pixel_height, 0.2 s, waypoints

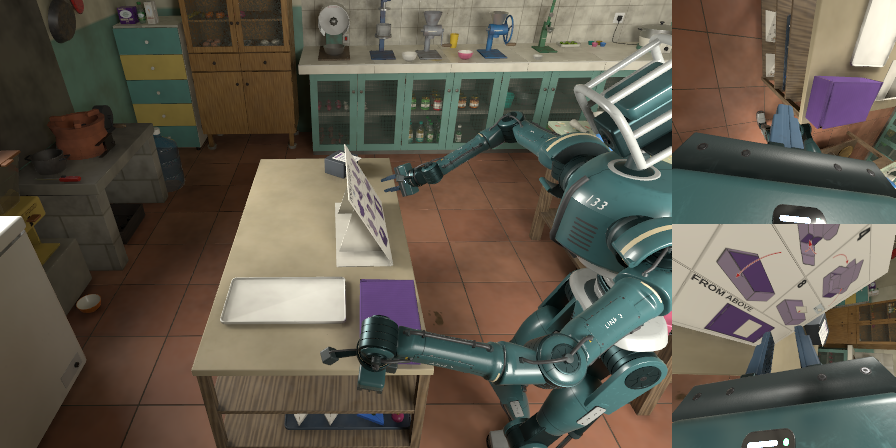R 178 833 1516, -69 50 53, -31 -86 41, 30. L 58 777 611, -2 92 38, 16 -37 91, 0. Base. Camera 980, -1 55 83, 100 1 0

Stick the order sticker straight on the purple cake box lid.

R384179143512491507500 L369373203
